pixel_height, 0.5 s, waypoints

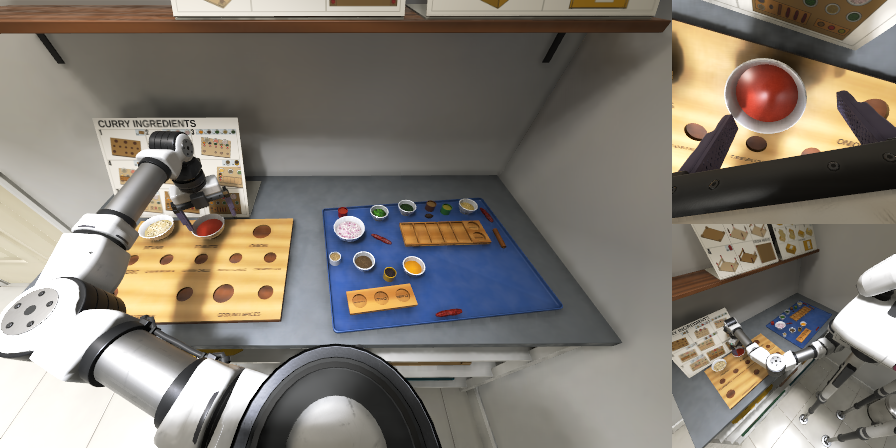R -354 500 473, 0 100 0, 87 0 49, 108. Base. Head 0 48. Camera 578, 0 74 67, 100 0 0

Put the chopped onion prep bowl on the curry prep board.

R275215087500518500500 B500500500 E499500
